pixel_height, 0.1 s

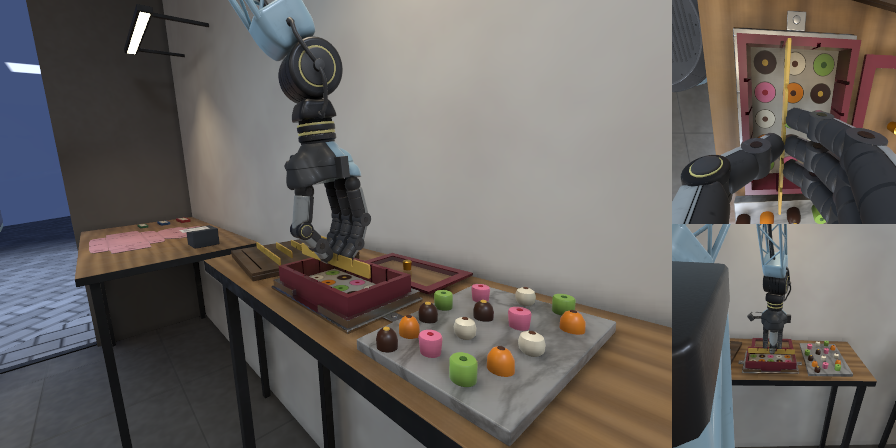R -16 142 546, 6 100 5, 81 -8 58, 0, tips 0 -12 175, 30 10 178, 0 10 178, -30 10 178. Camera 232, -1 18 98, 100 6 0

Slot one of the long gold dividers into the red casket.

R330248088500500500500t500507497i500497499m500495498r500495498
